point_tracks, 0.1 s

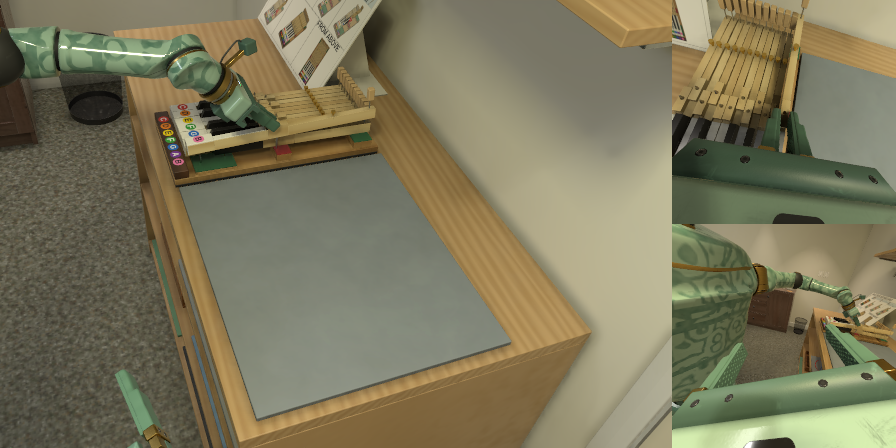R -247 187 601, -52 -58 63, 81 -57 15, 110. L -124 -194 1211, 60 36 72, 38 66 -65, 11. Base. Camera 814, 10 -72 -69
0: (110.3, 535.3, 0.525)
1: (10.4, 465.7, 0.591)
2: (131.1, 380.5, 0.611)
10: (223.8, 88.2, 1.125)
11: (272.3, 125.1, 1.201)
12: (267.2, 115.9, 1.221)
base: (0.000, 0.000, 0.000)

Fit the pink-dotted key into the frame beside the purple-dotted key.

10: (224.3, 91.1, 1.128)
11: (271.3, 126.2, 1.208)
12: (268.0, 120.1, 1.221)
